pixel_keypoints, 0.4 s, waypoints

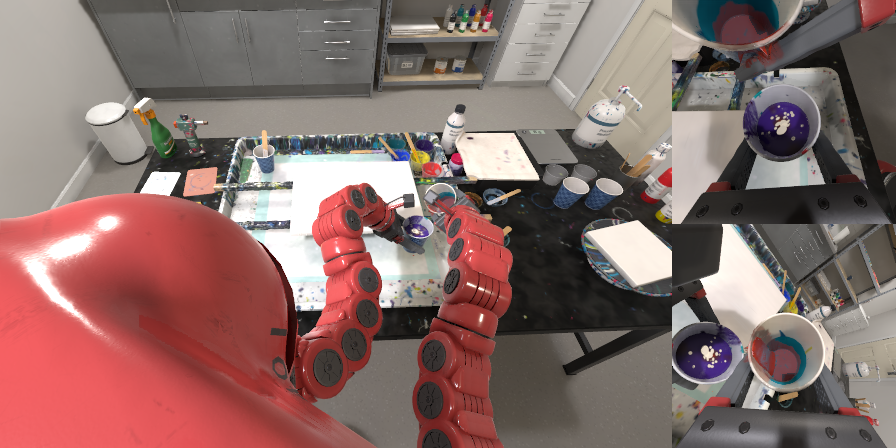R 267 -54 789, 9 -32 94, 68 -68 -30, 61. L 209 40 839, 70 37 61, 12 78 -62, 59. Camera 818, 0 -63 -78

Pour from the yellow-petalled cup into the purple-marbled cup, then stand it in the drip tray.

R638477528601481514625457545 L548492506580533510571502504
